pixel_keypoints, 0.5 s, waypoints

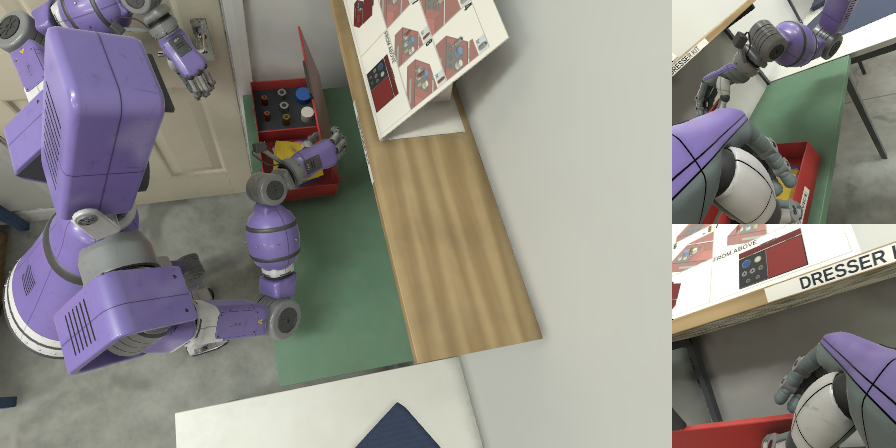R -26 -217 985, 13 -61 78, 96 -11 -25, 29, tips 15 25 125, 21 69 125, 4 68 125, -13 69 122. L -344 -324 989, -4 41 91, -74 -62 25, 13, tips 15 -33 125, 21 -60 126, 4 -61 125, -13 -61 121. Base. Camera 1113, 11 -35 -93

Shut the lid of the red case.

R475395497477365500493360500t500500500i500500500m500500500r500501500 L344243500354294501364307499t500500500i500500500m500501501r500501500 B500500500
